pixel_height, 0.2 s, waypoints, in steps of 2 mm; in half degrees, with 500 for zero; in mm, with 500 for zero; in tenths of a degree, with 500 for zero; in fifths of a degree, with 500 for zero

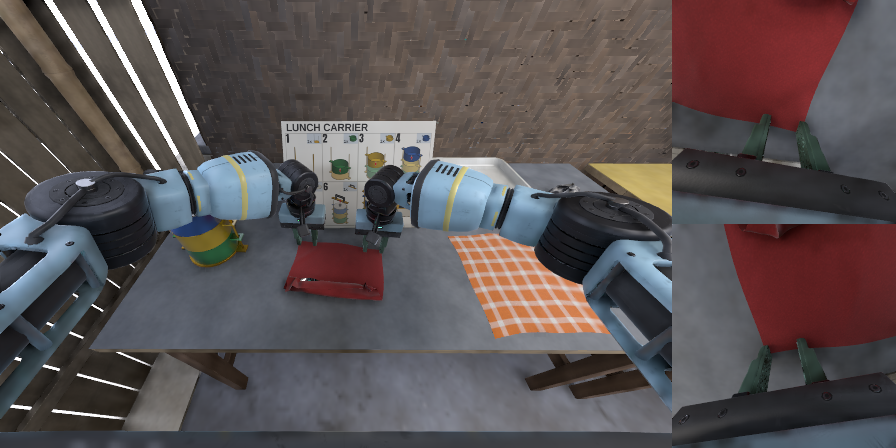R 105 492 387, 0 100 0, -99 0 10, 34. L -83 491 413, 1 100 1, -100 1 7, 33. Base. Head 0 46. Camera 1305, 0 72 70, 100 0 0

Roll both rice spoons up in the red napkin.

R371247407499500500483 L307239407500500501485 B500500500 E499500
